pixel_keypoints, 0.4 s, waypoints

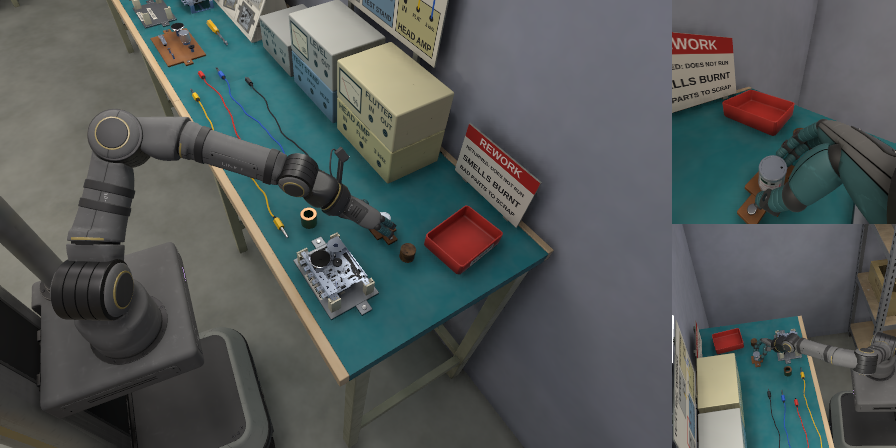R 95 -7 907, 44 16 88, 68 58 -44, 41, tips 13 9 105, 18 63 105, 4 62 106. Base. Camera 757, 0 -60 -80

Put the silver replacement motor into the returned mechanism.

R522479508537485504553504511t500507500i500492500m500492500
